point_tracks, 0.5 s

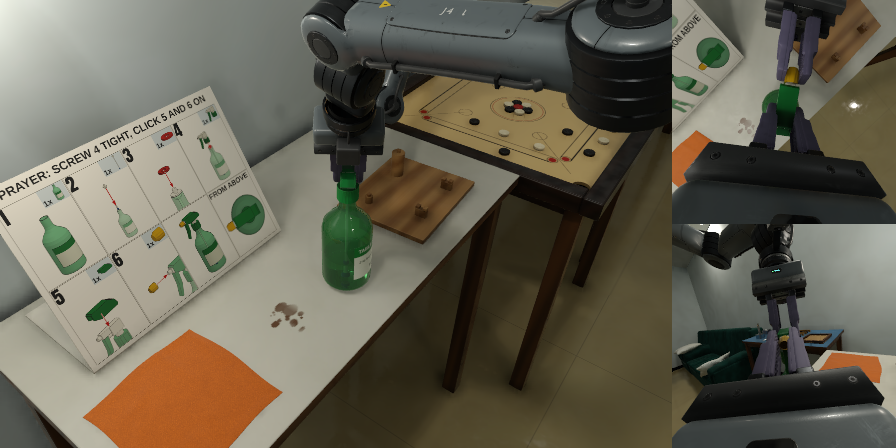R 22 -121 903, -2 38 -92, -100 -2 2, 16. L 19 -81 856, 1 48 88, 100 2 -2, 23. Base. Camera 705, 0 -78 -63
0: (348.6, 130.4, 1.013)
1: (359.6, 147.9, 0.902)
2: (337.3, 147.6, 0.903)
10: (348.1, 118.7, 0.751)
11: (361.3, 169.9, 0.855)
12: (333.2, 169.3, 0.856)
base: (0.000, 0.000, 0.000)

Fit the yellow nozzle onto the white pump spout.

0: (348.0, 130.0, 1.014)
1: (354.1, 147.2, 0.903)
2: (341.6, 147.0, 0.903)
10: (348.0, 118.8, 0.750)
11: (353.9, 170.0, 0.854)
12: (340.8, 169.7, 0.855)
